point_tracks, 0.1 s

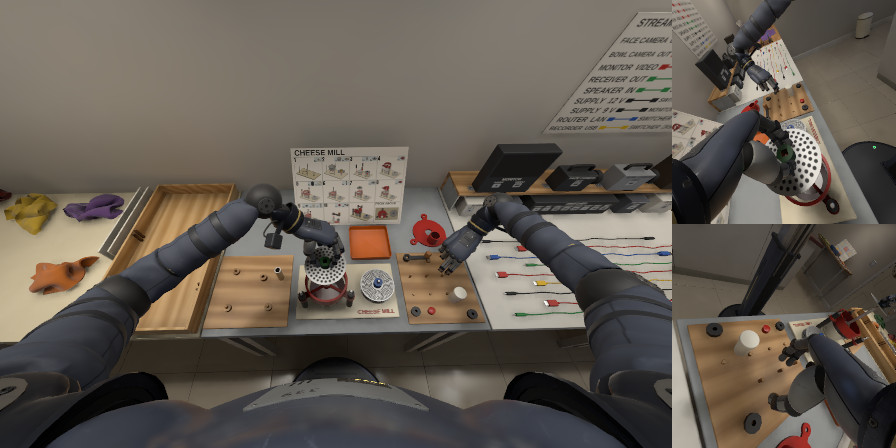R 371 127 745, -1 58 82, -77 52 -37, 52, tips 15 13 124, 24 80 125, 6 81 126, -10 40 66, -21 39 59. L -27 97 593, 8 78 62, -99 16 -7, 20, tips 15 -27 124, 23 -61 125, 7 -64 125, -10 -43 56, -22 -42 51. Base. Head 0 54. Camera 1624, 0 -58 -81
0: (468.1, 243.8, 0.647)
1: (456.8, 256.2, 0.758)
2: (443.8, 269.4, 0.731)
3: (0.015, 0.013, 0.124)
4: (0.024, 0.080, 0.125)
5: (0.006, 0.081, 0.126)
6: (-0.010, 0.040, 0.066)
7: (-0.021, 0.039, 0.059)
10: (318.6, 224.8, 0.518)
11: (316.6, 262.4, 0.591)
12: (332.2, 259.8, 0.594)
13: (0.015, -0.027, 0.124)
14: (0.023, -0.061, 0.125)
15: (0.007, -0.064, 0.125)
16: (-0.010, -0.043, 0.056)
17: (-0.022, -0.042, 0.051)
base: (0.000, 0.000, 0.000)
head: (0.000, 0.948)

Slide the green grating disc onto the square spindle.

0: (468.1, 243.8, 0.646)
1: (456.9, 256.2, 0.758)
2: (443.7, 269.5, 0.731)
4: (0.024, 0.081, 0.125)
5: (0.007, 0.081, 0.126)
7: (-0.021, 0.040, 0.059)
10: (319.0, 226.7, 0.522)
11: (319.5, 263.2, 0.597)
12: (329.5, 261.7, 0.598)
13: (0.016, -0.040, 0.121)
14: (0.022, -0.055, 0.123)
15: (0.006, -0.057, 0.122)
16: (-0.010, -0.044, 0.055)
17: (-0.021, -0.042, 0.051)
